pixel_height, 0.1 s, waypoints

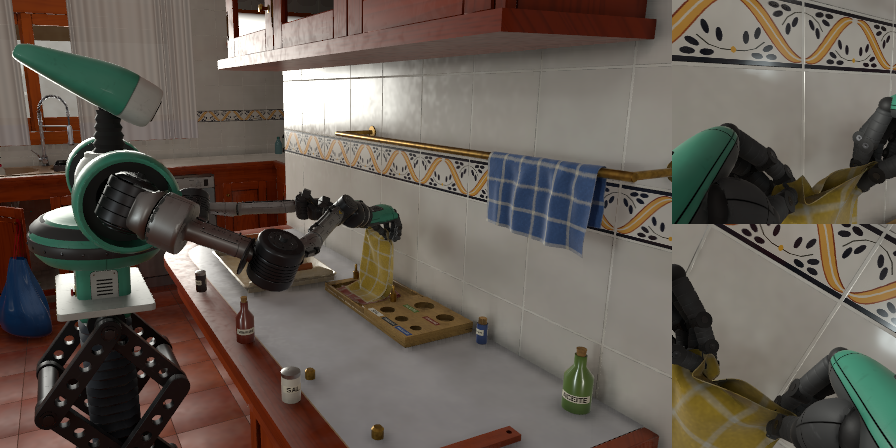R 137 389 1481, 33 83 45, 68 -54 50, 0, tips 17 46 125, 22 57 127, 7 52 126, -13 47 122, -28 49 109. L 94 391 1570, 58 57 -58, -80 55 -26, 0, tips 18 -52 120, 21 -62 127, 4 -49 122, -13 -50 122, -27 -51 109. Base. Camera 591, 0 23 97, 100 1 0

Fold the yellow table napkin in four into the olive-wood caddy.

R391239186t503540476i496472487m498487493r500501500l500501500 L373232183500499501501t501477485i498528488m501503498r500500500l500499500 B500500500
